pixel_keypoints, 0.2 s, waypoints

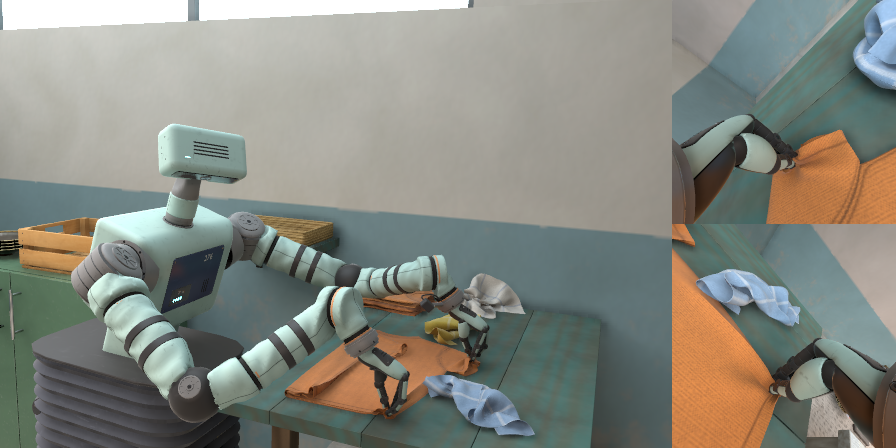R 98 331 1126, -1 99 16, 91 8 -40, 0, tips 13 33 105, 18 42 106, 3 39 106. L 298 289 1372, -2 99 16, -97 -6 25, 0, tips 10 -37 104, 18 -41 105, 3 -40 105. Base. Camera 1324, 3 -99 -16

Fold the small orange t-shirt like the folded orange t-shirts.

R552670501547764500557767499t506539475i497474485m502486491 L633602500627680500636682500t508462476i496526484m502513492 B500500500
